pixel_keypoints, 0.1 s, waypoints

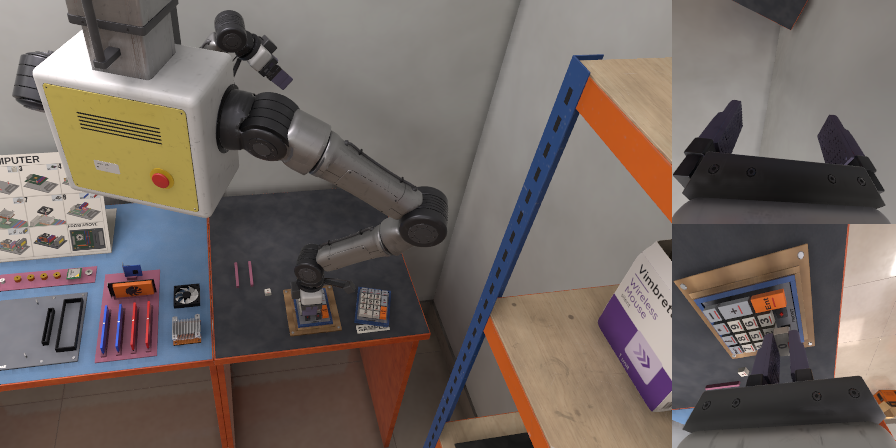R -71 220 1539, -7 71 70, 15 70 -70, 15. L -152 -394 1507, 56 36 75, -43 -65 63, 94. Base. Camera 1298, 7 -71 -70

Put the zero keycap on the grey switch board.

R473581500470619498472631501 L410232500433257500450288500 B500499500
